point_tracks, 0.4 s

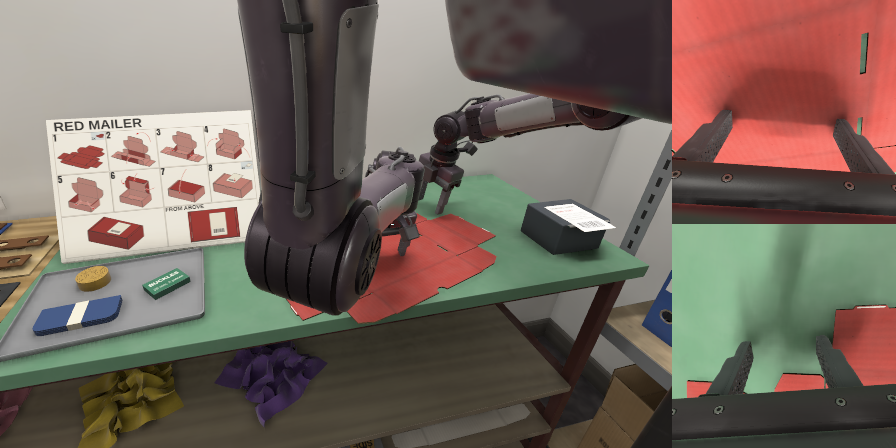R 250 -58 956, -9 80 60, 54 55 -64, 62. L 87 60 759, -6 72 70, -97 12 -21, 100. Base. Camera 434, 0 -88 -48
0: (441.0, 160.8, 0.885)
1: (418.3, 193.8, 0.983)
2: (440.0, 209.4, 0.930)
10: (385.5, 209.4, 0.675)
11: (348.9, 255.4, 0.746)
12: (403.0, 247.9, 0.771)
base: (0.000, 0.000, 0.000)

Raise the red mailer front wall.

0: (440.9, 164.0, 0.888)
1: (418.4, 196.4, 0.986)
2: (440.0, 212.2, 0.934)
10: (385.2, 213.9, 0.677)
11: (349.0, 259.8, 0.747)
12: (403.0, 252.4, 0.771)
